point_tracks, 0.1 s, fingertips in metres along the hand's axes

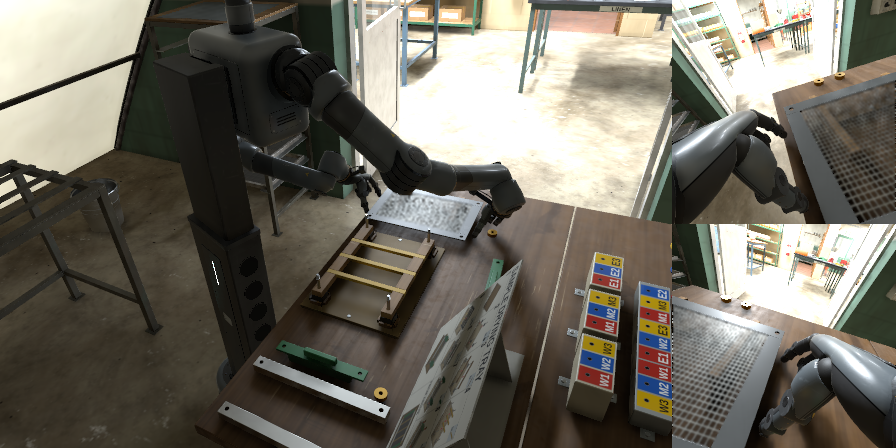R 443 3 1487, -26 67 69, 55 -48 68, 58, tips 17 -5 124, 28 96 125, 6 44 75, -13 40 67. L 117 -77 1639, 40 84 38, -37 53 -76, 58, tips 17 5 123, 28 -97 125, 6 -44 75, -13 -41 67. Base. Camera 893, -6 -82 -57
0: (500.7, 195.8, 1.404)
1: (476.5, 230.3, 1.460)
2: (485.6, 217.8, 1.513)
3 thumb: (0.017, -0.005, 0.124)
4 index: (0.028, 0.096, 0.125)
5 middle: (0.006, 0.044, 0.075)
6 ring: (-0.013, 0.040, 0.067)
10: (356.5, 168.3, 1.594)
11: (366.3, 205.7, 1.609)
12: (373.8, 194.2, 1.669)
13 thumb: (0.017, 0.005, 0.123)
14 index: (0.028, -0.097, 0.125)
15 middle: (0.006, -0.044, 0.075)
16 ring: (-0.013, -0.041, 0.067)
base: (0.000, 0.000, 0.000)

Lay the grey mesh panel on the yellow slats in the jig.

0: (500.2, 195.6, 1.405)
1: (476.1, 230.3, 1.461)
2: (485.1, 217.7, 1.514)
4 index: (0.029, 0.097, 0.125)
5 middle: (0.006, 0.043, 0.074)
10: (357.0, 168.4, 1.593)
11: (366.7, 205.8, 1.609)
12: (374.3, 194.2, 1.669)
